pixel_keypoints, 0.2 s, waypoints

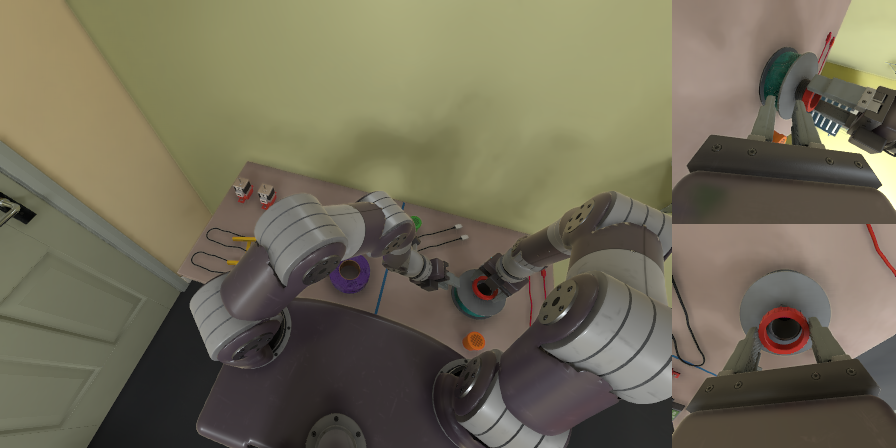R 425 177 832, 0 51 86, 58 70 -41, 67. L 326 169 844, 78 39 48, 61 -33 -72, 26. Base. Camera 896, 0 -50 -86

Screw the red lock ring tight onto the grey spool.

R671561509640570505660600512 L587559509620577509607582509 B486502500
